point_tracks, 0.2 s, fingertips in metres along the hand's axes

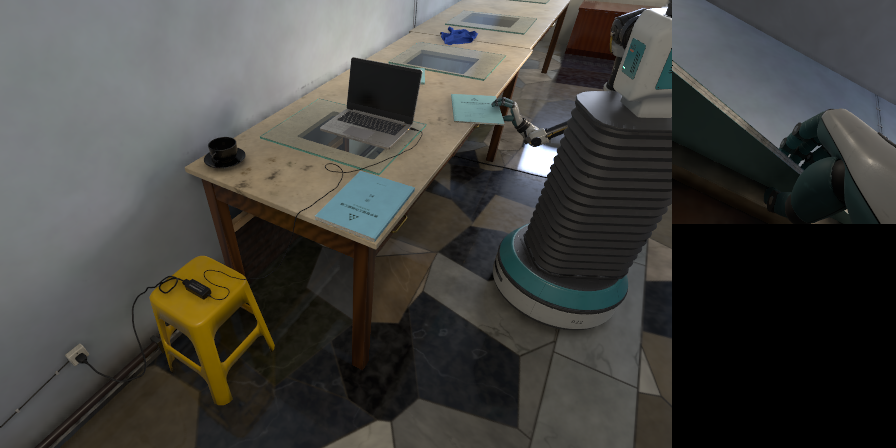R 720 -523 1830, -95 -20 25, -1 -76 -65, 27, tips 15 26 125, 21 69 125, 4 68 125, -13 67 122, -27 70 110. Base. Camera 1579, -2 -76 -65
0: (520.5, 112.0, 1.800)
1: (491.3, 113.3, 1.845)
2: (493.8, 103.7, 1.815)
3 thumb: (0.015, 0.026, 0.125)
4 index: (0.021, 0.069, 0.125)
5 middle: (0.004, 0.068, 0.125)
6 ring: (-0.013, 0.067, 0.122)
7 little: (-0.027, 0.070, 0.110)
base: (0.000, 0.000, 0.000)

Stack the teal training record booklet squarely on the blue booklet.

0: (519.0, 111.8, 1.801)
1: (490.1, 112.5, 1.845)
2: (492.2, 104.1, 1.818)
3 thumb: (0.015, 0.026, 0.124)
4 index: (0.021, 0.067, 0.125)
5 middle: (0.004, 0.067, 0.125)
7 little: (-0.027, 0.070, 0.109)
